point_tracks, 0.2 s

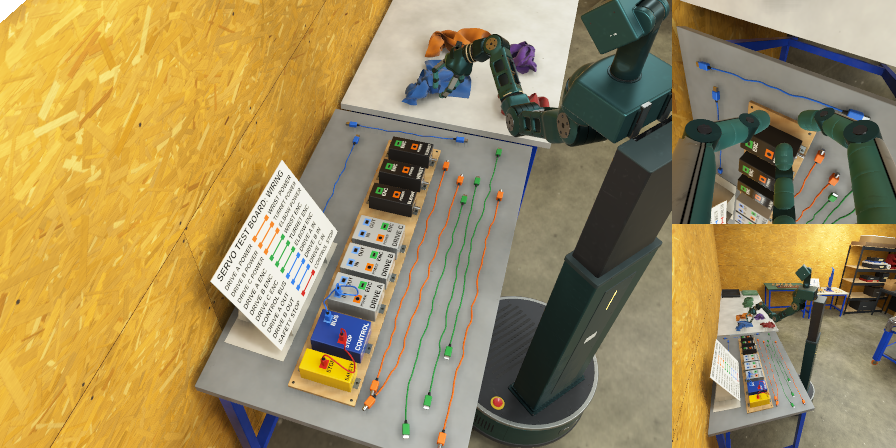R 355 -450 2092, -35 58 73, 77 62 -13, 32, tips 0 -24 153, 21 12 152, -21 12 152. Base. Camera 1556, -5 -62 -78
0: (459.1, 60.5, 2.004)
1: (435.2, 83.7, 2.096)
2: (447.5, 93.0, 2.089)
3: (0.000, -0.024, 0.153)
4: (0.021, 0.012, 0.152)
5: (-0.021, 0.012, 0.152)
base: (0.000, 0.000, 0.000)

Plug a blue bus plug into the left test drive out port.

0: (458.7, 60.6, 2.006)
1: (434.8, 83.8, 2.097)
2: (447.2, 93.1, 2.090)
base: (0.055, 0.001, 0.058)
